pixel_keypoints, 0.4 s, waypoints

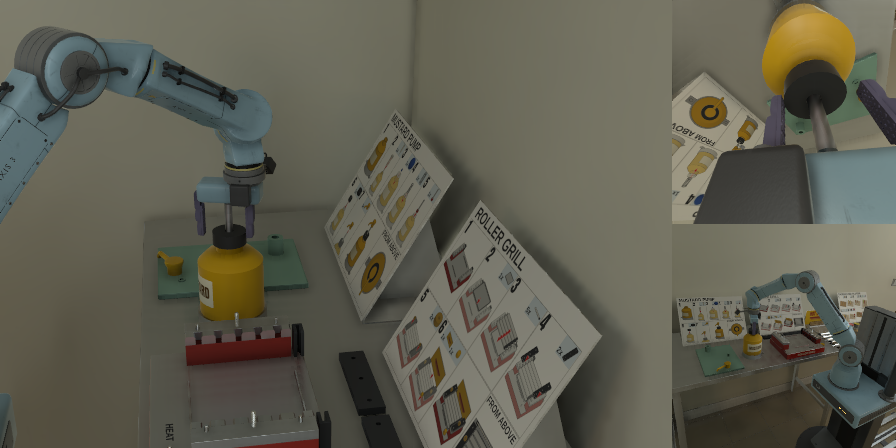R -151 10 1519, 0 92 39, -99 -5 11, 72. Base. Camera 784, 1 -92 -39

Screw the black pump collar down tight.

R410402510439496524385508496 B500500500
